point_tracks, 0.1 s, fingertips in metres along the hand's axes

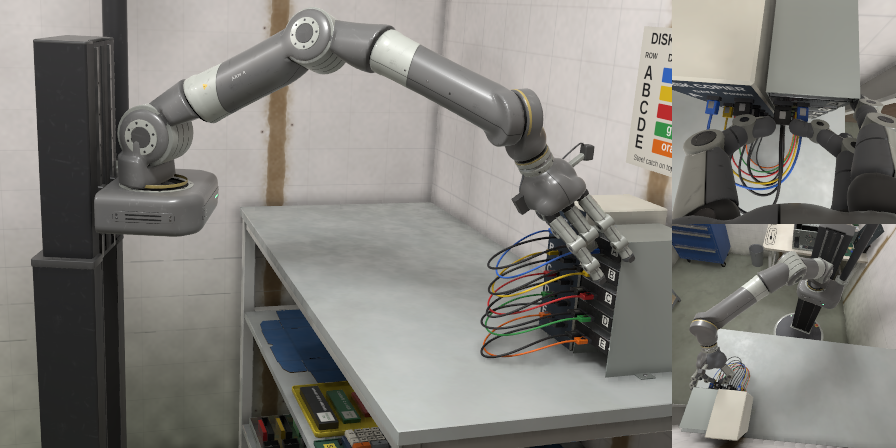R 424 34 1473, 51 74 44, 31 31 -90, 16, tips 0 -23 159, 30 95 176, 0 17 160, -30 94 176. Base. Camera 613, 5 -97 -26
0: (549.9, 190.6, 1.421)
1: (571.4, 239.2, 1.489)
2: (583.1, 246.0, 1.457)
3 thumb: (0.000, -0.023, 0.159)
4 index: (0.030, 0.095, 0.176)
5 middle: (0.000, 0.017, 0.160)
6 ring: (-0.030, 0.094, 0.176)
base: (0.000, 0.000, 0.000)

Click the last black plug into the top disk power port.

0: (551.7, 190.3, 1.420)
1: (575.0, 240.4, 1.482)
2: (581.9, 244.5, 1.463)
3 thumb: (0.000, -0.012, 0.153)
4 index: (0.030, 0.094, 0.177)
5 middle: (0.000, 0.003, 0.153)
